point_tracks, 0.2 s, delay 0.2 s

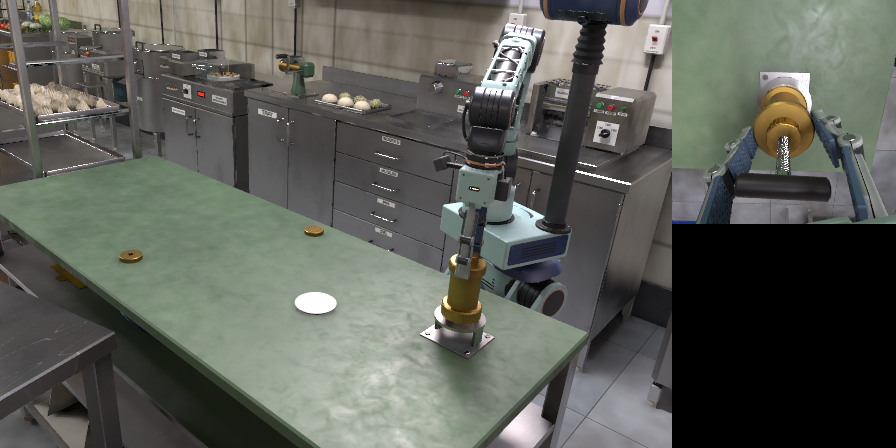R 246 65 1087, -5 92 39, 44 -33 83, 67. Base. Camera 644, 4 -92 -39
0: (477.2, 197.4, 1.041)
1: (461.6, 267.3, 1.051)
2: (473.6, 249.5, 1.124)
base: (0.000, 0.000, 0.000)

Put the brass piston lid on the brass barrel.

0: (477.6, 197.0, 1.040)
1: (449.1, 258.5, 1.080)
2: (487.0, 256.6, 1.095)
